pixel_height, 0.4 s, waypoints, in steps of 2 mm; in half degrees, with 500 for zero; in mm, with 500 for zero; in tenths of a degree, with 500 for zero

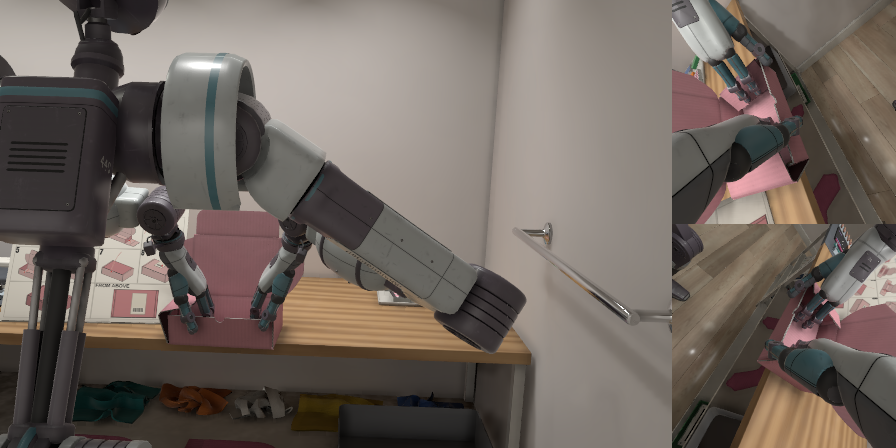R -70 458 1431, 43 85 29, -89 35 29, 33, tips 89 108 107, 42 158 137, 7 165 147. L -361 471 1431, -49 85 20, -86 -43 -27, 27, tips 89 -108 107, 43 -152 141, 6 -159 151. Base. Camera 1329, 1 17 98, 100 -3 0

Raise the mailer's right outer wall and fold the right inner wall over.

R319316430498501492485t499500500i503479511m502493504 L179319424495500509501t500500500i500500500m511498499 B500500500
